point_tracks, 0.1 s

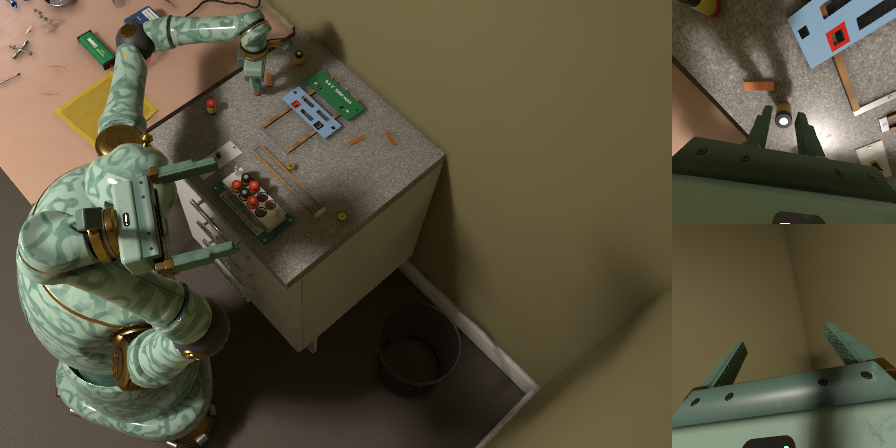R -150 -22 859, 97 -25 5, 25 88 -41, 110. L -206 -375 1818, -4 44 90, -4 90 -44, 33. Base. Camera 1508, 4 -45 -89
0: (121.1, 229.3, 0.853)
1: (206.5, 161.7, 0.885)
2: (224.8, 252.0, 0.832)
10: (254.1, 51.3, 1.710)
11: (256.2, 89.6, 1.806)
12: (258.0, 73.5, 1.830)
base: (0.000, 0.000, 0.000)

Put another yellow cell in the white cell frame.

0: (121.0, 229.4, 0.853)
1: (206.5, 161.8, 0.885)
2: (224.8, 252.1, 0.832)
10: (254.3, 52.2, 1.714)
11: (256.5, 90.3, 1.809)
12: (258.3, 74.3, 1.833)
